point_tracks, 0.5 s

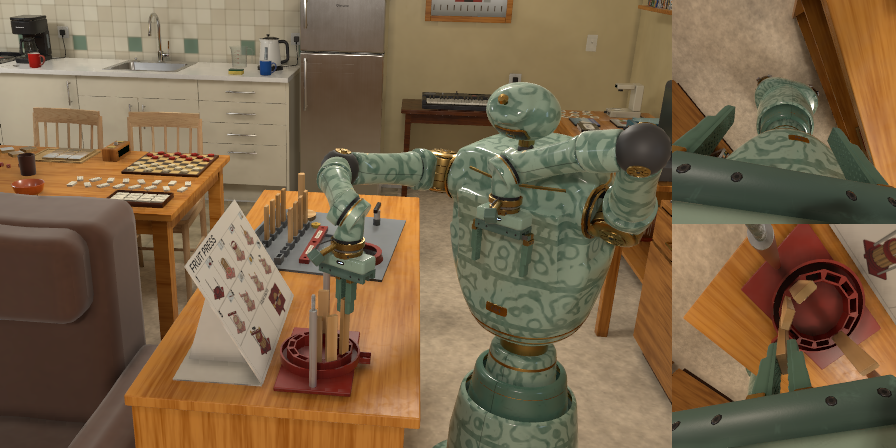R 20 172 1476, -3 94 34, -81 -22 55, 9. L 354 83 1535, -1 94 35, -70 -26 67, 110. Base. Camera 832, 2 -94 -35
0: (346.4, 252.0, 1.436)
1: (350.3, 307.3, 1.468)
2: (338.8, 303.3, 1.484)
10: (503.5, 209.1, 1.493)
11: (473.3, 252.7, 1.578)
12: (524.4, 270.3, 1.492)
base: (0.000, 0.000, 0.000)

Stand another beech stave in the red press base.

0: (345.4, 257.3, 1.442)
1: (347.4, 311.5, 1.477)
2: (339.7, 308.8, 1.488)
10: (503.4, 209.0, 1.493)
11: (473.2, 252.6, 1.579)
12: (524.3, 270.2, 1.492)
